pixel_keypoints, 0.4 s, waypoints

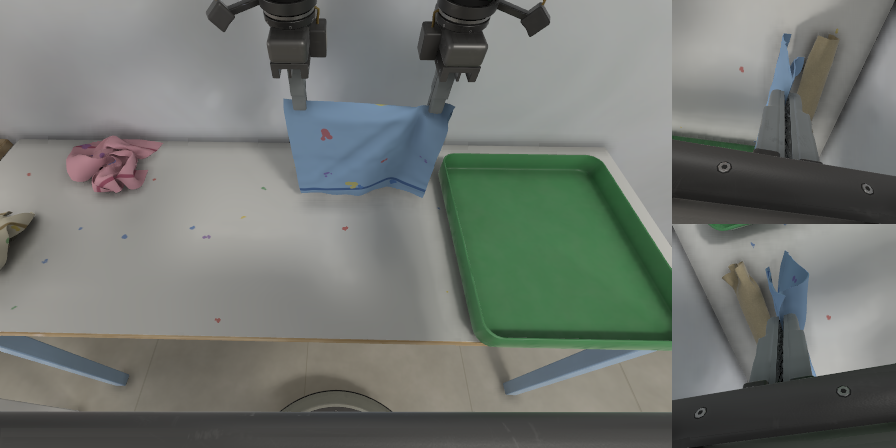R 157 -190 507, 0 53 85, -2 85 -53, 2. L -57 -195 508, 0 53 85, 2 -85 53, 2. Base. Head 0 55. Camera 567, 0 -57 -82

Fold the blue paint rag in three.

R624196500597310502599326497 L454191501464306502462321497 B500500500
